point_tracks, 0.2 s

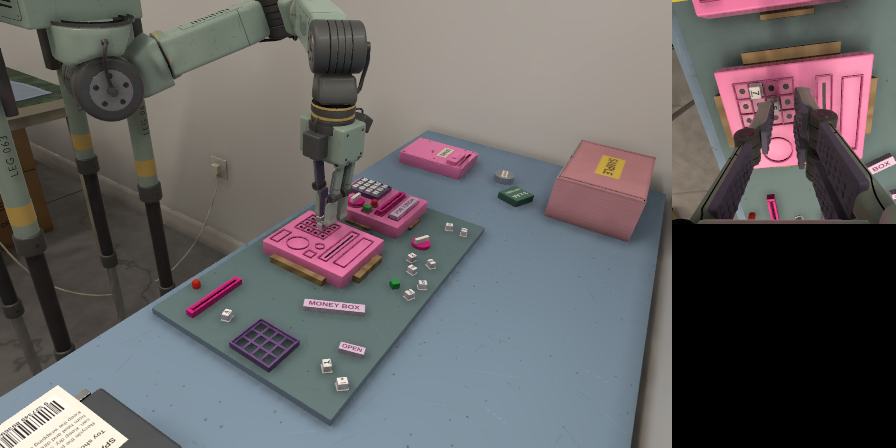R -12 -25 759, -5 85 52, 76 37 -54, 17. Base. Camera 451, 6 -85 -52
0: (331.1, 135.9, 0.696)
1: (319.0, 203.1, 0.769)
2: (336.5, 211.4, 0.749)
base: (0.000, 0.000, 0.000)

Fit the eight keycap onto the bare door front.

0: (349.2, 139.1, 0.683)
1: (337.5, 205.9, 0.759)
2: (350.0, 216.8, 0.733)
